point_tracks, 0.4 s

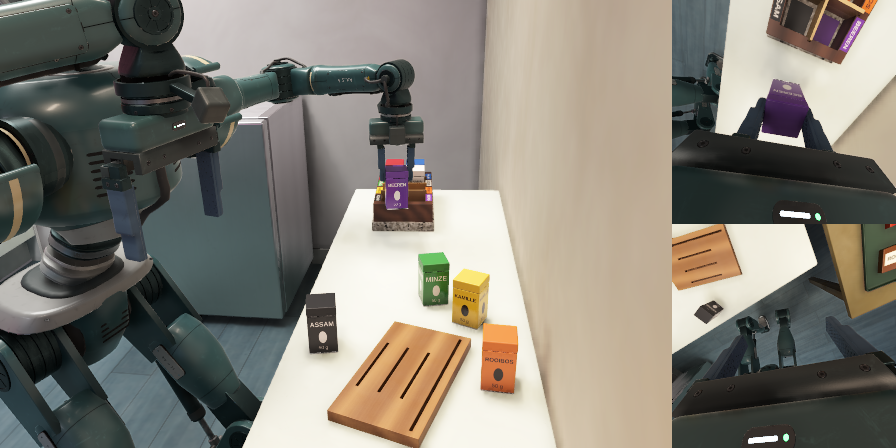R -166 1 606, 5 92 39, -45 37 -82, 110. L 130 -106 1256, 5 93 38, 100 -3 -4, 47. Base. Camera 557, -5 -92 -39
0: (156.5, 109.0, 0.560)
1: (214.4, 202.7, 0.659)
2: (130.1, 248.9, 0.553)
10: (394.8, 118.6, 1.211)
11: (410.8, 173.2, 1.255)
12: (379.5, 174.3, 1.258)
base: (0.000, 0.000, 0.000)

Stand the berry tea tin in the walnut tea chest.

0: (156.4, 109.0, 0.560)
1: (214.3, 202.7, 0.659)
2: (130.0, 248.9, 0.553)
10: (410.5, 103.4, 1.286)
11: (424.1, 155.6, 1.328)
12: (397.0, 156.1, 1.336)
